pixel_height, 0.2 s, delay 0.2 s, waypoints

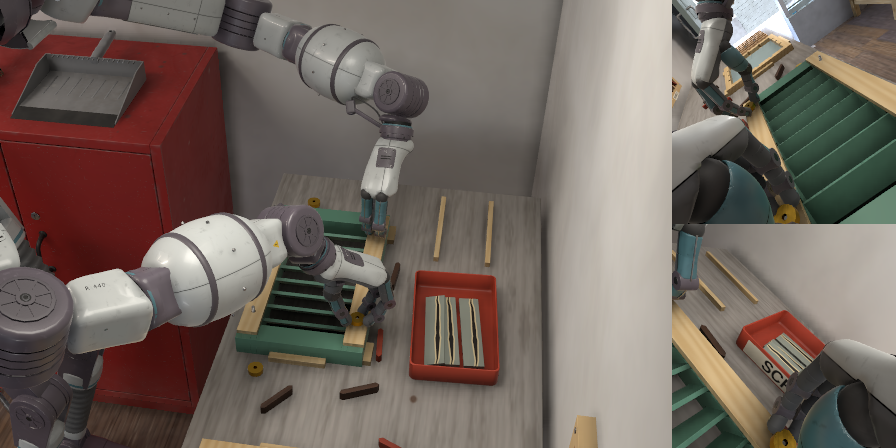R 30 1103 1120, -1 100 0, 98 1 19, 15, tips 17 38 152, 34 72 154, 9 76 154. L 75 1102 1375, 1 100 0, 22 0 98, 16, tips 26 -39 153, 34 -75 155, 9 -74 154. Base. Camera 1167, 0 63 78, 100 1 0

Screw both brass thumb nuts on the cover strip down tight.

R358313065500591499485t512524493i497491497m499488495 L377221065500554501485t493482494i498513496m500507497 B500500500
